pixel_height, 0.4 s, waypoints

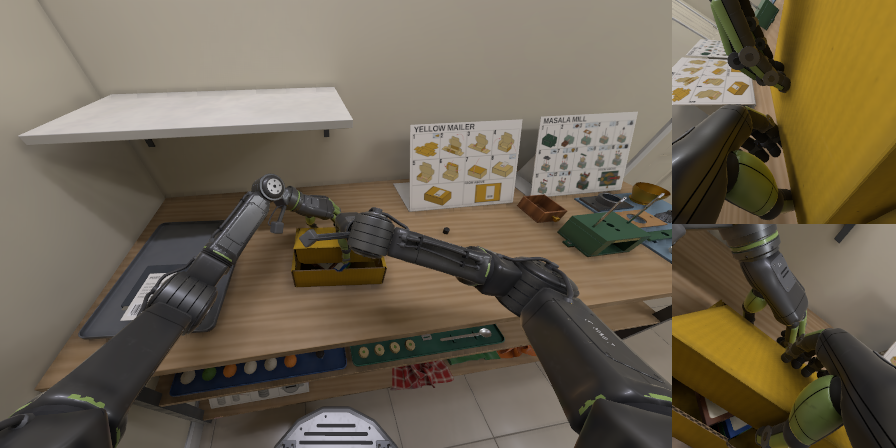R 18 437 390, -6 98 17, -12 -18 98, 76, tips 15 2 124, 21 93 125, 4 94 125, -12 90 122, -28 91 109. L -30 485 502, 17 95 26, -98 19 -2, 42, tips 15 -18 125, 21 -75 125, 4 -76 125, -12 -76 122, -28 -78 110. Base. Head 0 43. Camera 541, 0 68 73, 100 0 0

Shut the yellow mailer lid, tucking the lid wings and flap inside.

R343251092497497496513t500490499i500508500m500508500r500511500l501510496 L325227055500500500499t500500500i500499500m500500500r500500500l500500500 B500500500
